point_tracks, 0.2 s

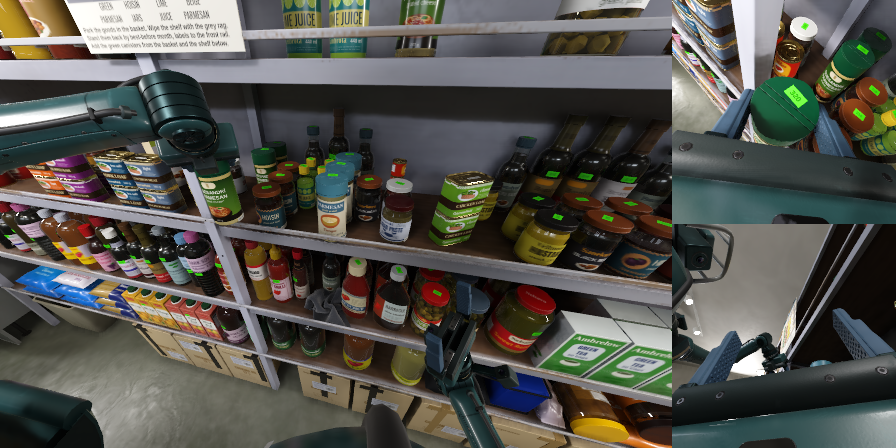R 183 144 360, -28 -83 -49, 67 -53 52, 105. L -257 -126 460, -35 5 94, 90 -25 35, 66. Base. Head 10 35. Camera 1439, 0 -82 -57
0: (450.7, 352.6, 0.419)
1: (431.6, 344.0, 0.328)
2: (463.5, 285.8, 0.393)
10: (196.0, 138.3, 0.348)
11: (232.0, 158.7, 0.475)
12: (186.1, 165.3, 0.445)
base: (0.000, 0.000, 0.000)
head: (0.175, 0.611)

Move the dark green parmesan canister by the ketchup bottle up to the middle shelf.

0: (450.8, 352.5, 0.419)
1: (431.7, 343.9, 0.328)
2: (463.5, 285.8, 0.393)
10: (213.5, 138.4, 0.377)
11: (239.1, 157.5, 0.502)
12: (201.4, 163.4, 0.474)
